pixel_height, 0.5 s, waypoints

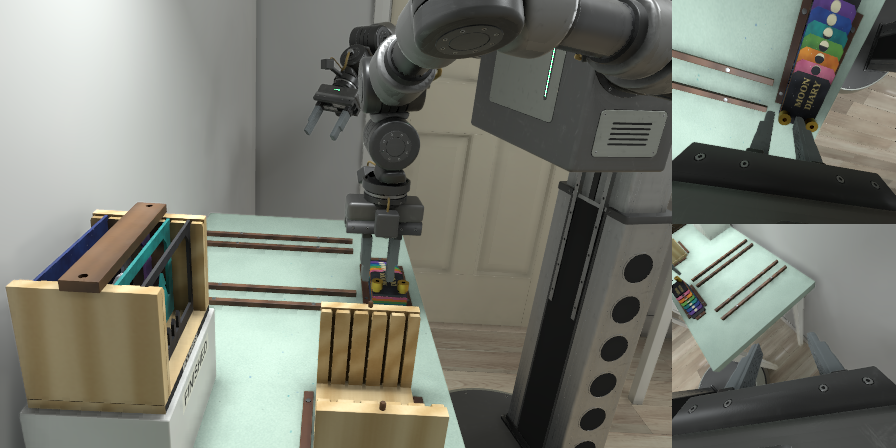R -17 274 1266, -39 71 -59, -84 0 54, 63. L 88 377 748, 0 100 0, 100 0 5, 27. Camera 441, 2 37 93, 100 -6 0

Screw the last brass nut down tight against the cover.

R321131167 L395244140500500500532
